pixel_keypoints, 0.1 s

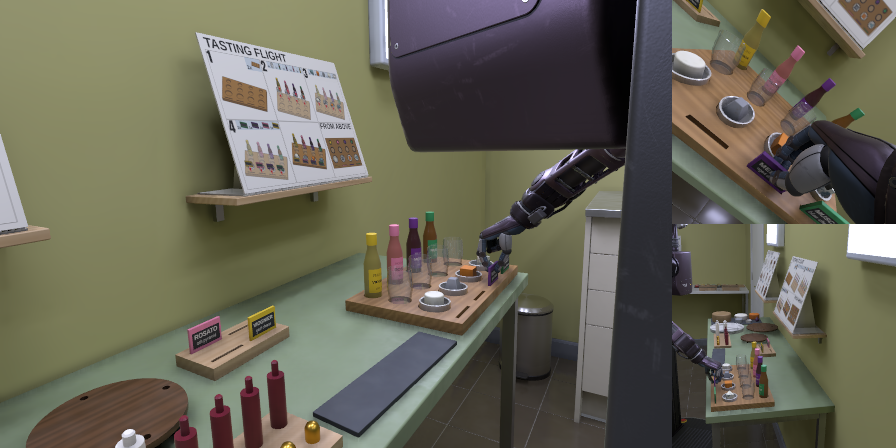R 341 92 930, 0 98 21, -81 -12 57, 4, tips 13 30 105, 21 46 105, 6 46 105, -8 36 47, -18 35 43. Base. Camera 1178, -4 -98 -18

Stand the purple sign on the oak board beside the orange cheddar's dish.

R659470497664554491645549502t500491500i500512500m500511500r500500503l500500503 B500500500
